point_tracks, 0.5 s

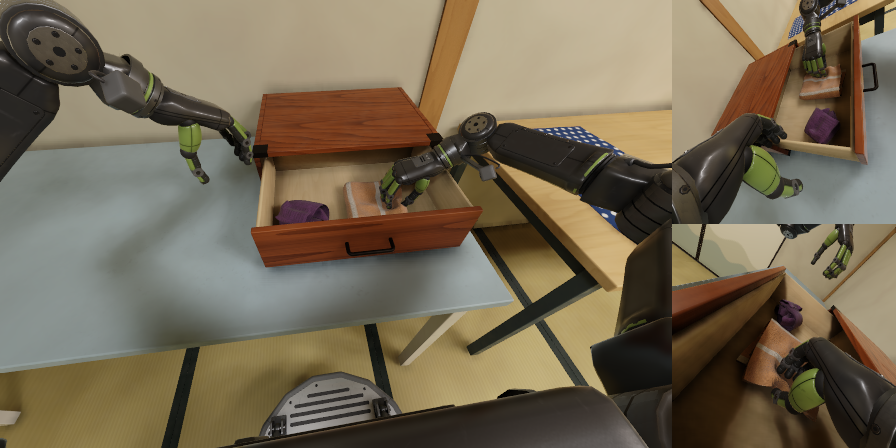R 151 -52 598, -22 66 72, -97 -7 -23, 23, tips 15 27 124, 21 65 126, 4 65 125, -12 65 122, -27 63 109. L -198 -103 429, 0 65 76, -70 54 -47, 66, tips 15 -6 125, 21 -87 126, 4 -87 125, -13 -87 122, -28 -90 109. Base. Head -8 49. Camera 464, 0 -65 -76
0: (417.9, 161.7, 0.512)
1: (403.3, 203.0, 0.603)
2: (387.6, 201.5, 0.593)
3: (0.015, 0.027, 0.124)
4: (0.021, 0.065, 0.126)
5: (0.004, 0.065, 0.125)
6: (-0.012, 0.065, 0.122)
7: (-0.027, 0.063, 0.109)
10: (194.6, 94.3, 0.338)
11: (201.2, 176.1, 0.409)
12: (245.3, 155.5, 0.449)
13: (0.015, -0.006, 0.125)
14: (0.021, -0.087, 0.126)
15: (0.004, -0.087, 0.125)
16: (-0.013, -0.087, 0.122)
17: (-0.028, -0.090, 0.109)
base: (0.000, 0.000, 0.000)
head: (-0.140, 0.856)

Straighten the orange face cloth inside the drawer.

0: (415.1, 162.9, 0.513)
1: (397.2, 203.8, 0.601)
2: (389.8, 203.1, 0.597)
3: (0.015, 0.036, 0.125)
4: (0.021, 0.055, 0.126)
5: (0.004, 0.056, 0.125)
6: (-0.012, 0.054, 0.122)
7: (-0.028, 0.054, 0.109)
10: (194.9, 94.3, 0.339)
11: (201.3, 176.0, 0.409)
12: (245.5, 155.4, 0.450)
13: (0.015, -0.006, 0.124)
14: (0.021, -0.087, 0.125)
16: (-0.013, -0.088, 0.122)
17: (-0.027, -0.090, 0.109)
